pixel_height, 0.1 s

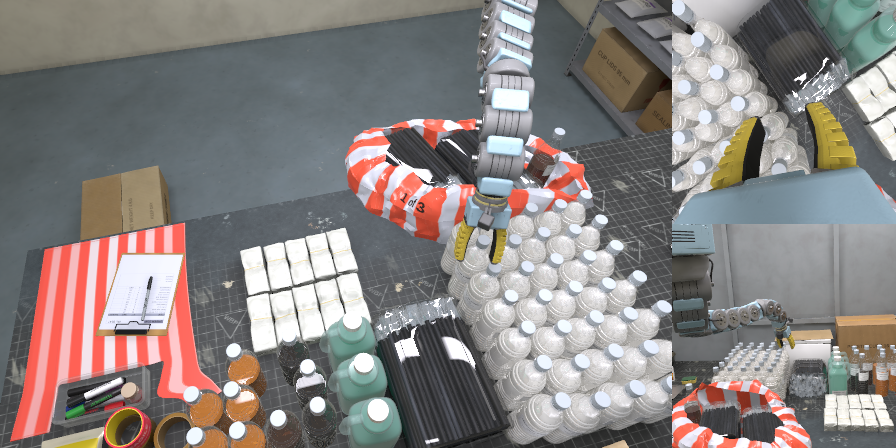R 302 844 508, -4 90 -42, -99 0 10, 56. Base. Camera 1174, 0 82 58, 100 0 0

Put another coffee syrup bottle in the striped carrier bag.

R476257329500500500499 B557533457
